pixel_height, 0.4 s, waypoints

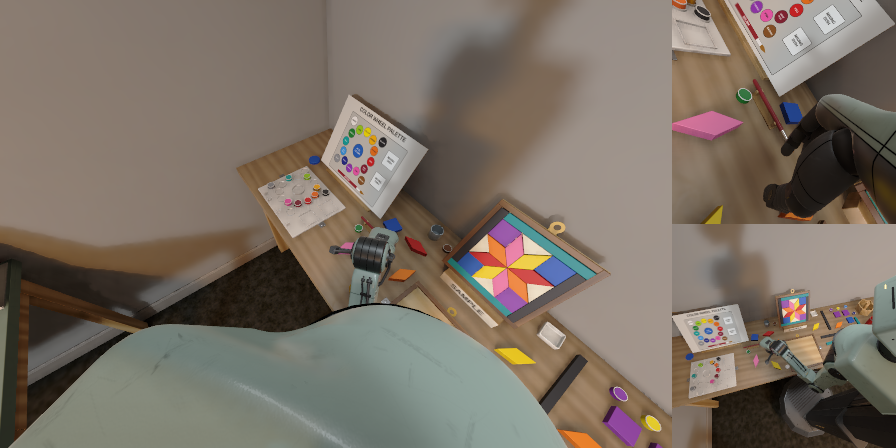R 128 689 350, 9 99 -4, 41 0 91, 27, tips 19 25 149, 19 88 150, 8 52 90, -13 48 79. Base. Camera 765, 0 82 57, 100 0 0

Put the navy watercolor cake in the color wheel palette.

R402274076499500498501t500500500i500500500m500500500r500500500 B500500499
